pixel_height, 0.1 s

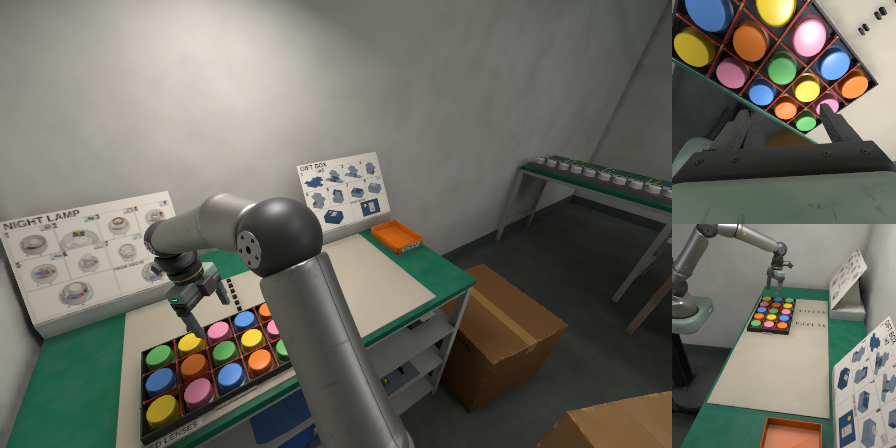R -298 530 449, 21 98 -5, 24 0 97, 90. Base. Camera 709, 0 52 86, 100 0 0

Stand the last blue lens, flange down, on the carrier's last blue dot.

R230306183501500504500 B500500500
